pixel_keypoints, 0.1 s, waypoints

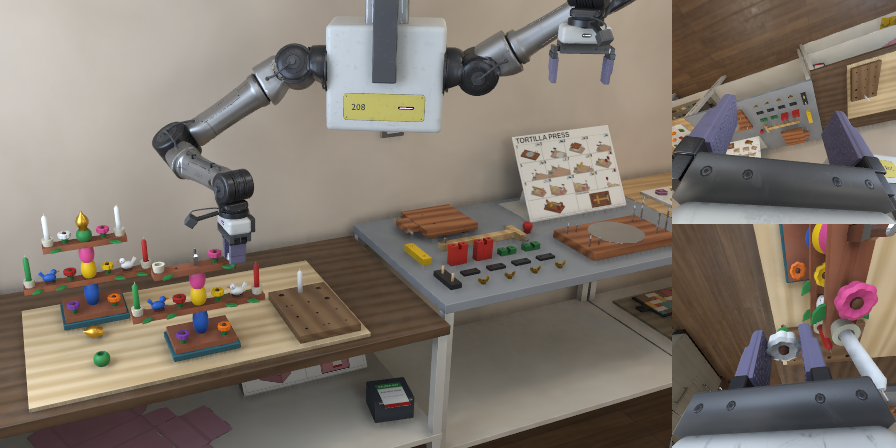R -242 74 1796, -3 93 37, -43 -35 83, 33. L 500 -304 1550, 0 92 38, -99 -4 10, 94. Base. Camera 1037, 0 -92 -39

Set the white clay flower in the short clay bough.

R356458479362536481357524479 L748191500 B500500500
